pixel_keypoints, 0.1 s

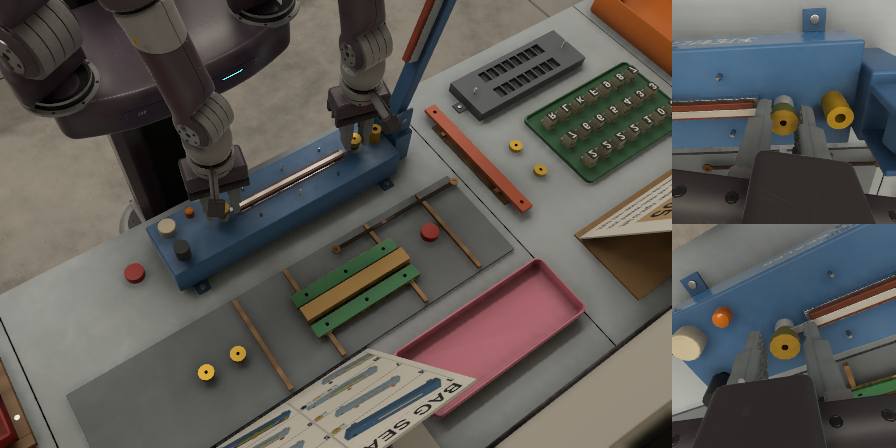R -190 -29 1036, -5 51 86, 93 -28 22, 34. L 33 -154 1123, -5 50 86, 93 -28 22, 23. Base. Camera 973, 5 -51 -86

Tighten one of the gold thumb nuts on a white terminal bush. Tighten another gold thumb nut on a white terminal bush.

R377409500379475504391470496 L523302500522368498512373502 B500500500
